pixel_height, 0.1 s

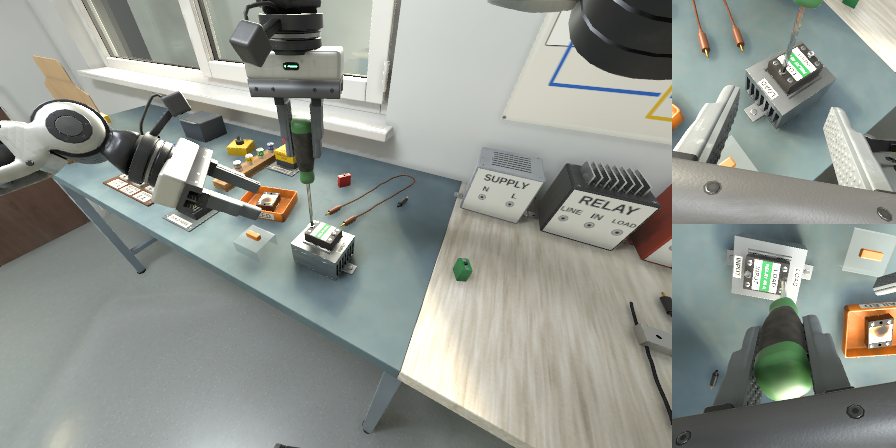R -48 157 345, 0 100 0, -99 1 10, 29. L -138 234 324, 79 59 20, 24 0 -97, 64. Base. Head 6 42. Camera 399, 0 67 74, 100 0 0

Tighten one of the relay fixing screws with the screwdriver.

R302147240501554500490 L251197164
